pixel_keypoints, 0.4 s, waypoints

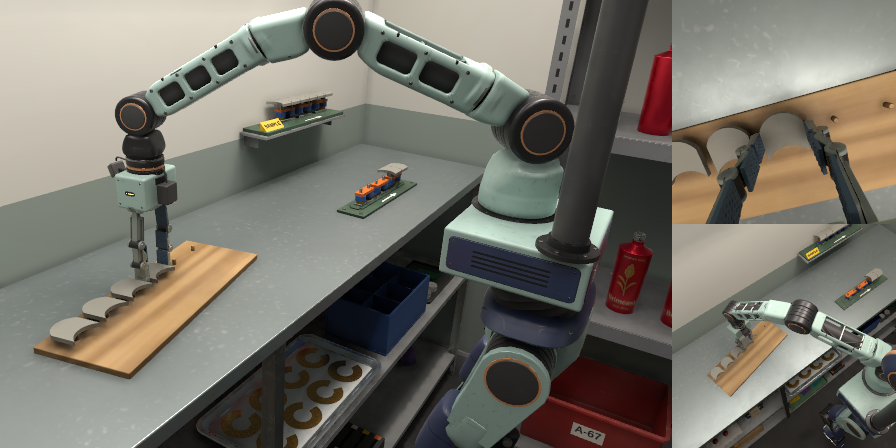R -340 73 1044, -6 92 38, 31 -35 88, 55. Base. Camera 531, 6 -92 -38

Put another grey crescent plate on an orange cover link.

R315428487309531492330511484 B500500500
